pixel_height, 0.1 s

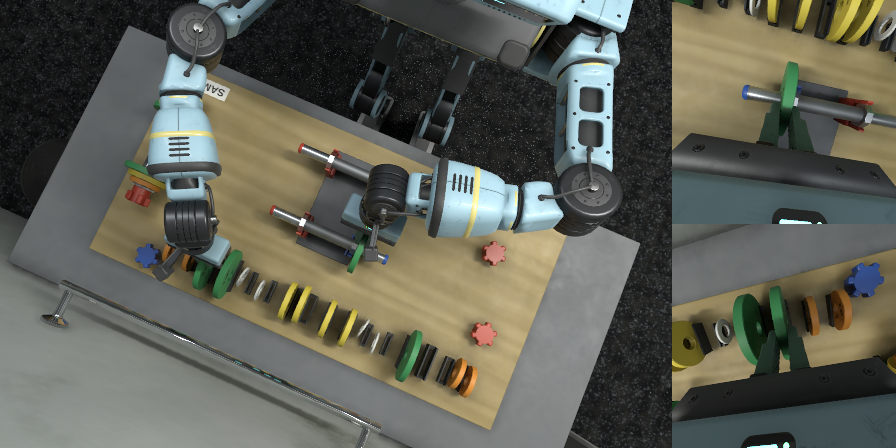R -276 1047 52, -11 96 -25, -91 0 40, 13. L 49 1035 89, -14 94 -31, -91 0 42, 13. Base. Camera 1160, -1 99 12, 100 1 0

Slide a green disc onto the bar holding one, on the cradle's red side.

R204258112500500500488 L363239126500500500487
